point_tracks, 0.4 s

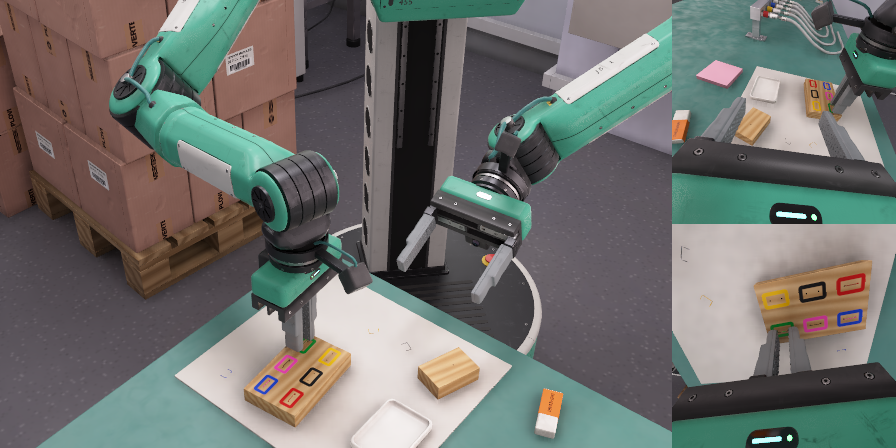R -43 132 1015, 0 80 60, -57 49 -66, 12. L 123 59 990, -54 73 -41, -82 -35 46, 88. Camera 751, 0 -80 -60
0: (296.3, 255.3, 0.943)
1: (307.0, 325.7, 1.025)
2: (290.8, 341.4, 1.004)
10: (489.5, 199.0, 1.039)
11: (401.6, 256.5, 1.014)
12: (482.6, 291.5, 0.965)

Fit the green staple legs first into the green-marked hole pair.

0: (296.5, 256.7, 0.944)
1: (306.6, 327.5, 1.026)
2: (291.5, 342.1, 1.006)
10: (489.4, 198.9, 1.039)
11: (401.5, 256.4, 1.014)
12: (482.6, 291.3, 0.965)
